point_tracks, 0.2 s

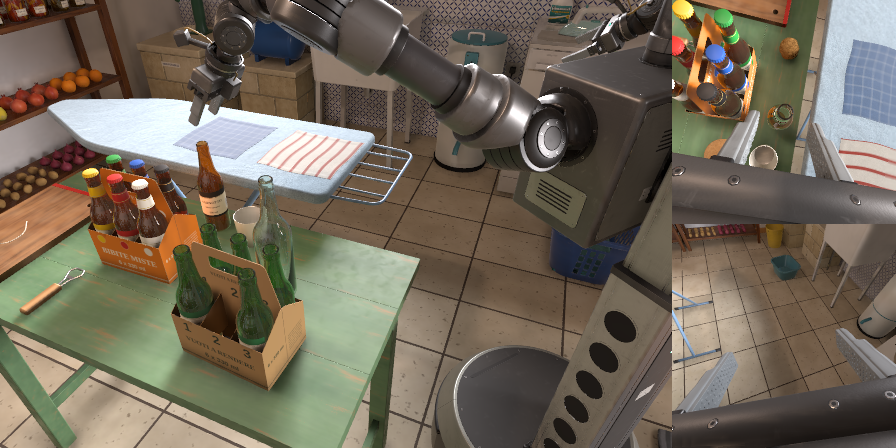R 673 -493 1281, -55 11 83, 57 -67 47, 110. L -275 -232 950, -46 57 68, 42 -54 73, 54. Base. Camera 1460, -2 -80 -59
0: (618.9, 28.8, 1.181)
1: (565.7, 60.0, 1.250)
2: (580.8, 37.3, 1.311)
10: (219.8, 66.1, 0.868)
11: (214.3, 106.0, 0.977)
12: (192.1, 118.9, 0.923)
base: (0.000, 0.000, 0.000)

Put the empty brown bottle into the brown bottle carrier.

0: (618.9, 28.9, 1.182)
1: (565.7, 60.1, 1.250)
2: (580.8, 37.4, 1.311)
10: (225.2, 79.1, 0.881)
11: (221.2, 116.3, 0.992)
12: (198.0, 129.4, 0.940)
